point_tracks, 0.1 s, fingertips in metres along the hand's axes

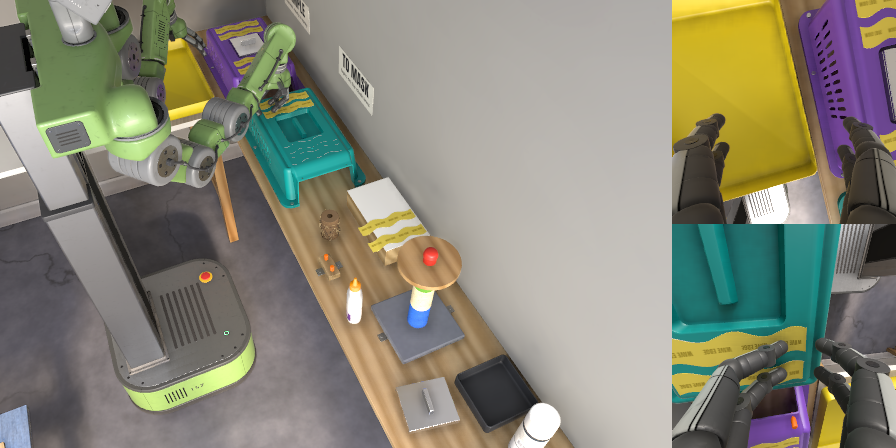R -203 -369 1796, -19 58 79, -90 22 -37, 30, tips 18 -3 144, 18 43 147, -18 44 147, -18 -5 146. L -518 -574 1927, 3 42 91, 98 -17 4, 126, tips 18 74 147, 18 -74 147, -18 -74 147, -18 74 147. Base. Camera 1256, 0 -65 -76
0: (273.9, 74.4, 1.701)
1: (277.5, 103.6, 1.806)
2: (262.4, 105.9, 1.787)
3 thumb: (0.018, -0.003, 0.144)
4 index: (0.018, 0.043, 0.147)
5 middle: (-0.018, 0.044, 0.147)
6 ring: (-0.018, -0.005, 0.146)
10: (169.8, 25.1, 1.818)
11: (201.9, 47.9, 1.930)
12: (158.4, 54.7, 1.923)
13 thumb: (0.018, 0.074, 0.147)
14 index: (0.018, -0.074, 0.147)
15 middle: (-0.018, -0.074, 0.147)
16 ring: (-0.018, 0.074, 0.147)
base: (0.000, 0.000, 0.000)

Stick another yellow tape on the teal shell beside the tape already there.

0: (272.9, 70.7, 1.691)
1: (280.0, 99.2, 1.799)
2: (261.3, 102.8, 1.778)
3 thumb: (0.019, -0.034, 0.146)
4 index: (0.018, 0.026, 0.147)
5 middle: (-0.018, 0.027, 0.147)
6 ring: (-0.018, -0.026, 0.147)
10: (169.8, 25.2, 1.818)
11: (202.0, 47.9, 1.930)
12: (158.4, 54.7, 1.923)
